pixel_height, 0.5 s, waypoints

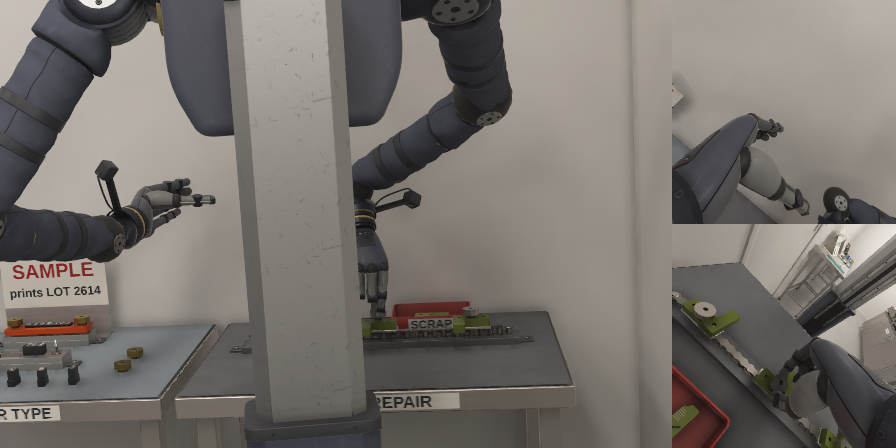R 40 463 1838, 0 100 0, 12 0 -99, 12, tips 15 28 124, 15 66 126, 7 43 73, -10 40 66, -21 39 60. L -252 250 1864, 89 -6 45, 45 11 -88, 96, tips 15 12 123, 21 -106 124, 4 -106 125, -13 -107 122, -28 -104 102. Camera 527, -1 17 99, 100 6 0

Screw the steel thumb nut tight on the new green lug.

R376308064500546500488t502520494i503479493m500500495r500500495l500500494 L195192278
